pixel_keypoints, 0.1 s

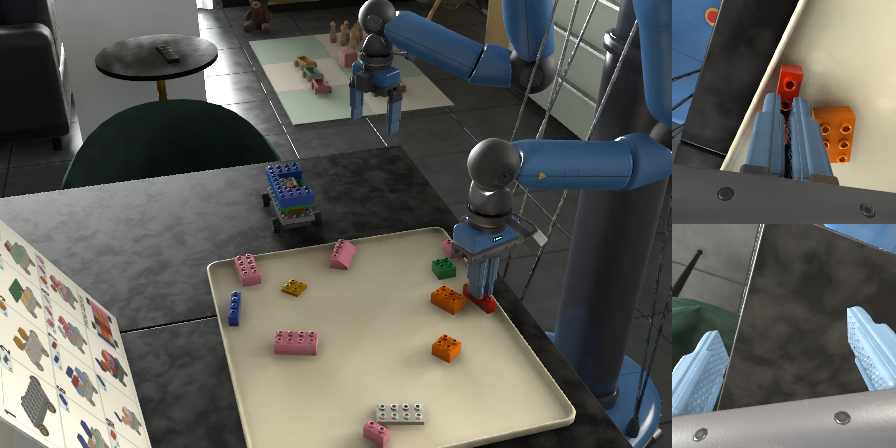R 82 -223 1668, 0 84 54, 70 38 -60, 94. L 233 102 1251, 1 85 53, -86 28 -43, 8. Base. Camera 1542, -1 -85 -53

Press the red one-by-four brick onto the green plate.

R539265500 L649489495638587496647580493 B500500500
